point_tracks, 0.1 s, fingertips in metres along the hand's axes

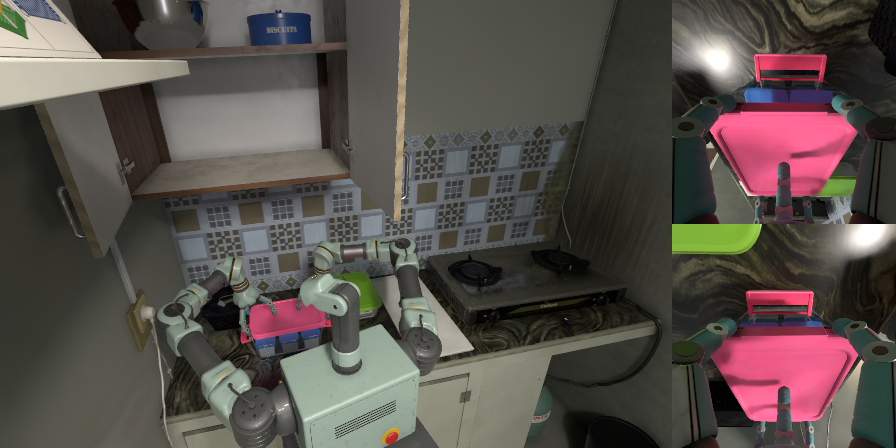R -76 323 1347, -15 91 38, -29 33 -90, 118, tips 0 -67 147, 58 34 147, -58 34 146. L -299 354 1304, 25 85 45, -67 -19 72, 118, tips 0 67 147, 58 -33 146, -58 -34 147. Base. Camera 1864, -4 -90 -43
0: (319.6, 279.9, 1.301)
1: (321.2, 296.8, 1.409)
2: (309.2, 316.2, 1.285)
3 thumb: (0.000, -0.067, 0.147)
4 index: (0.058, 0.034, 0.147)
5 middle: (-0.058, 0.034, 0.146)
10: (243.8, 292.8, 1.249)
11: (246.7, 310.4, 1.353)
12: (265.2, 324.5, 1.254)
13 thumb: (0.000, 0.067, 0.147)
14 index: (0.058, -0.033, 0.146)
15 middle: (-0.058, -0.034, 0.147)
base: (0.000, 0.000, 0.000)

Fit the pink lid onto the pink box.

0: (316.7, 279.9, 1.305)
1: (317.6, 297.6, 1.407)
2: (306.7, 315.0, 1.296)
3 thumb: (0.000, -0.064, 0.147)
4 index: (0.052, 0.035, 0.148)
5 middle: (-0.058, 0.033, 0.146)
10: (242.0, 293.0, 1.253)
11: (245.9, 311.0, 1.353)
12: (262.2, 323.7, 1.264)
13 thumb: (0.000, 0.065, 0.147)
14 index: (0.053, -0.034, 0.148)
